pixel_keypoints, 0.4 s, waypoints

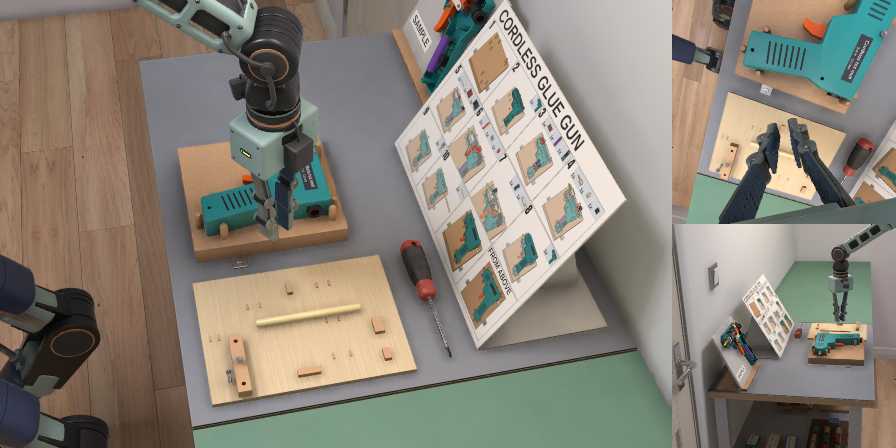R -78 -6 1291, -3 68 74, 67 -54 52, 16. Base. Camera 1880, 3 -68 -73

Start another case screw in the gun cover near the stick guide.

R413486446417600447417566453 B500500500
